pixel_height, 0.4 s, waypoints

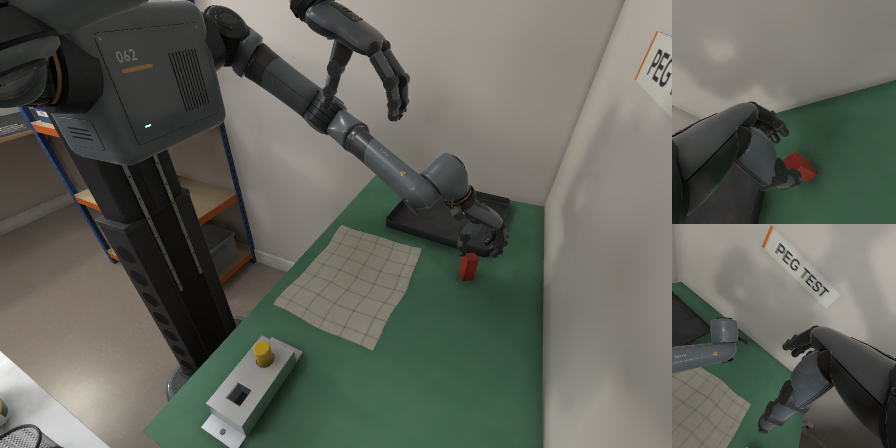R 33 133 506, 0 100 0, 91 0 -41, 96, tips 17 -13 122, 29 106 123, 6 107 125, -18 107 121. L 314 500 581, -1 100 -2, -100 -1 -2, 54, tips 17 -11 124, 27 -82 125, 6 -82 125, -16 -83 121. Base. Camera 593, -3 58 82, 100 4 0

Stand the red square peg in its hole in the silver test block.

R360102461 L476250091500500499498t500497500i500502500m500502500r500502500 B500500500
